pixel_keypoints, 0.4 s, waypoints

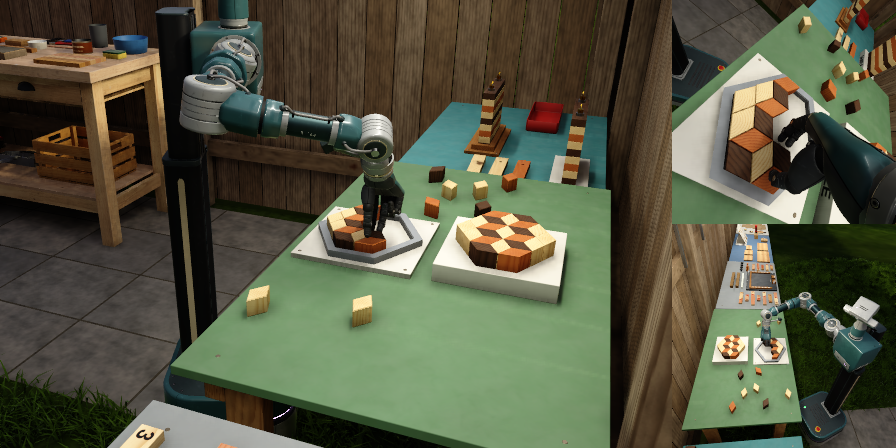R 76 9 1416, -10 98 19, 34 -14 93, 44, tips 15 17 124, 24 77 126, 7 76 125, -10 40 66, -22 39 59. Base. Camera 650, 1 -91 -41

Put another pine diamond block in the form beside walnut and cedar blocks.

R542407496531495498540489494t500500500i500500500m500500500r500500500l500500500 B500500500
